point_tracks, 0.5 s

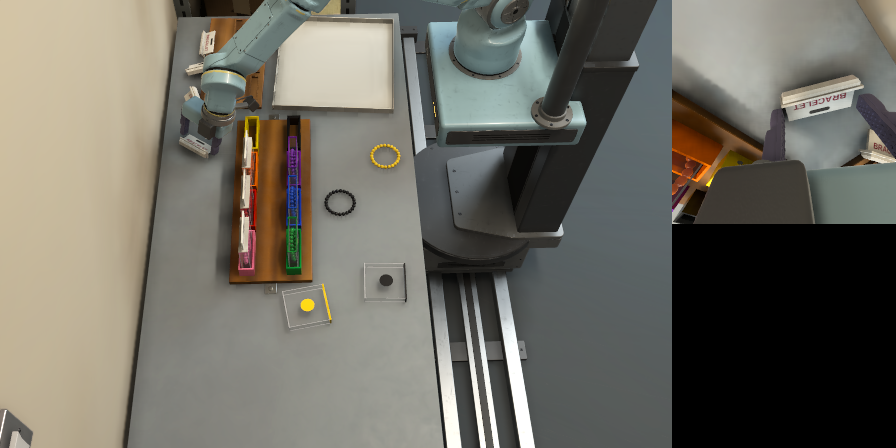R -263 -163 1591, -24 64 73, -82 -54 21, 72. Base. Camera 1281, 0 -53 -85
0: (218.7, 103.9, 1.503)
1: (228.7, 157.8, 1.581)
2: (195.1, 135.5, 1.601)
base: (0.000, 0.000, 0.000)

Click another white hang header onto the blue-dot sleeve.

0: (213.0, 102.3, 1.510)
1: (227.6, 157.0, 1.583)
2: (193.7, 137.4, 1.608)
